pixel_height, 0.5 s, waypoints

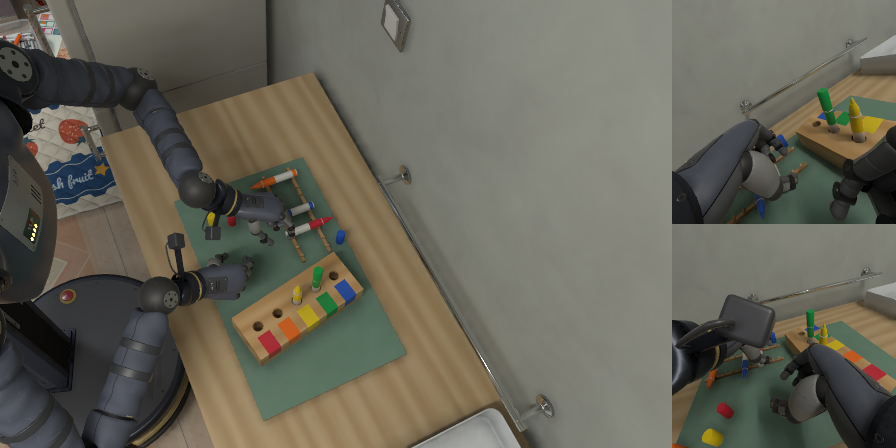R -110 1180 527, 7 71 70, 100 0 -9, 16, tips 15 25 125, 15 69 126, 7 44 74, -10 40 66, -21 40 59. L -19 1194 585, 33 93 -18, -93 29 -21, 16, tips 15 -25 124, 15 -69 126, 7 -43 74, -10 -41 65, -22 -39 59. Base. Camera 1302, 8 88 46, 100 -9 0

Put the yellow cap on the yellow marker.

R206223092500514499499t500500500i500500500m499500499r500500500l500500500 L272208101549549495501t499499500i500500500m500500500r500500500l500500500 B500500500
